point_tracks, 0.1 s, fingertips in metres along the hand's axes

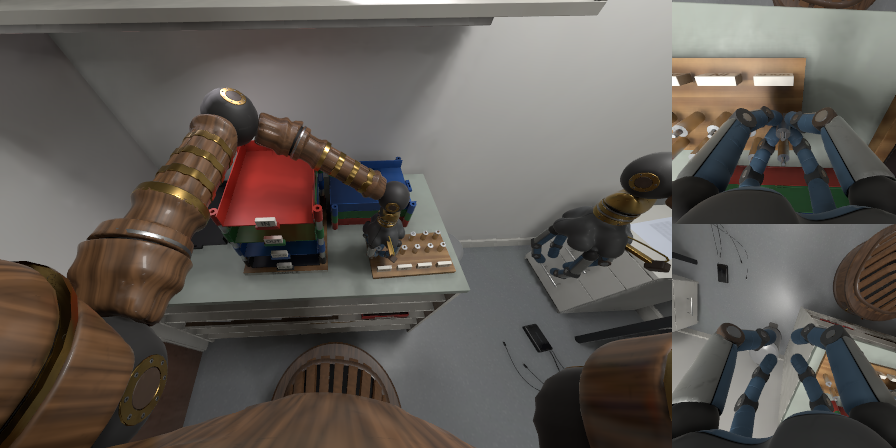R 595 102 606, 9 66 74, -89 -28 35, 38, tips 0 -29 179, 28 0 179, 0 29 179, -29 0 179. L 153 95 815, 1 59 81, -65 62 -44, 13, tips 0 15 178, 16 0 179, 0 -17 179, -16 0 178. Base. Head 5 54. Camera 764, 0 -59 -81
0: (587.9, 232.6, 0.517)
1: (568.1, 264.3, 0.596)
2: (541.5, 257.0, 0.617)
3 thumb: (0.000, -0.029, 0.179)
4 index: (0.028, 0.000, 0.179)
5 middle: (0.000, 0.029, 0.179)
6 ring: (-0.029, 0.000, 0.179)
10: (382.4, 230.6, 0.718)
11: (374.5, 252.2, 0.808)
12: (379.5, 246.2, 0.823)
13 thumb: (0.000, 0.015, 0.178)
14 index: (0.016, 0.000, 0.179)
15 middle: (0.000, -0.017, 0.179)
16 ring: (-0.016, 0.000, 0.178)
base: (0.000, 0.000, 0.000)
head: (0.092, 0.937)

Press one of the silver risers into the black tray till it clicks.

0: (587.9, 232.6, 0.517)
1: (568.2, 264.2, 0.596)
2: (541.5, 257.0, 0.617)
4 index: (0.029, 0.000, 0.179)
6 ring: (-0.028, 0.001, 0.179)
10: (384.0, 225.3, 0.695)
11: (376.6, 246.9, 0.788)
12: (379.8, 243.1, 0.797)
13 thumb: (0.000, -0.008, 0.163)
14 index: (-0.018, 0.000, 0.154)
15 middle: (0.000, 0.018, 0.154)
16 ring: (0.016, 0.000, 0.155)
